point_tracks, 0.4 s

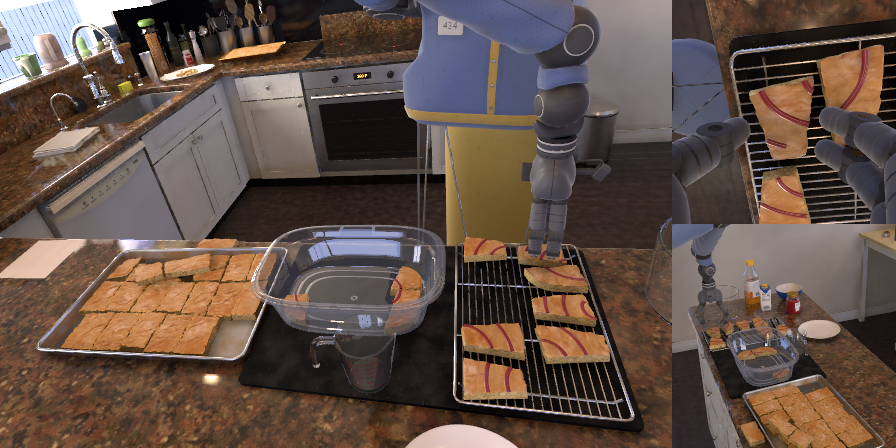R 400 24 831, 16 82 55, -38 56 -73, 56, tips 0 -40 177, 15 39 178, -15 38 178. Base. Camera 615, -15 -82 -55
0: (550.3, 180.6, 0.765)
1: (543.9, 224.0, 0.859)
2: (542.7, 247.2, 0.803)
3: (0.000, -0.040, 0.177)
4: (0.015, 0.039, 0.178)
5: (-0.015, 0.038, 0.178)
base: (0.000, 0.000, 0.000)

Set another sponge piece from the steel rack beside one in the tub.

0: (552.0, 184.9, 0.773)
1: (544.8, 227.5, 0.867)
2: (544.0, 250.7, 0.811)
